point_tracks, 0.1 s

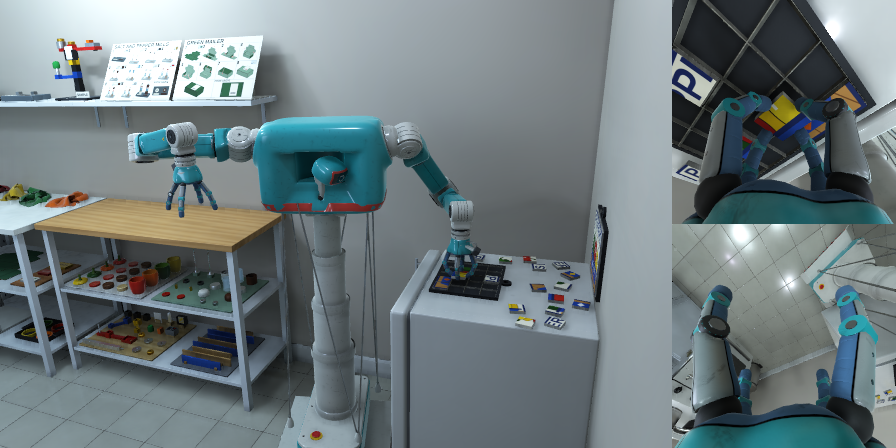R -432 -52 1569, 4 95 31, 99 0 -15, 126, tips 0 -73 123, 72 0 123, 0 72 123, -72 0 123. L 408 163 1738, 4 95 30, -39 29 -87, 40, tips 0 25 123, 27 0 123, 0 -28 123, -26 0 123. Base. Camera 756, -4 -95 -31
0: (185.3, 166.1, 1.532)
1: (167.5, 205.6, 1.580)
2: (213.9, 205.5, 1.559)
3: (0.000, -0.073, 0.123)
4: (0.072, 0.000, 0.123)
5: (0.000, 0.072, 0.123)
6: (-0.072, 0.000, 0.123)
10: (459.4, 238.1, 1.702)
11: (456.6, 275.8, 1.712)
12: (460.0, 269.1, 1.764)
13: (0.000, 0.025, 0.123)
14: (0.027, 0.000, 0.123)
15: (0.000, -0.028, 0.123)
16: (-0.026, 0.000, 0.123)
base: (0.000, 0.000, 0.000)

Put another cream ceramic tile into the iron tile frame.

0: (185.3, 165.9, 1.532)
1: (167.6, 205.4, 1.580)
2: (214.0, 205.3, 1.558)
10: (458.4, 238.8, 1.702)
11: (456.0, 275.6, 1.718)
12: (458.4, 270.5, 1.758)
13: (0.000, 0.012, 0.119)
14: (0.010, 0.000, 0.116)
15: (0.000, -0.010, 0.116)
16: (-0.010, 0.000, 0.117)
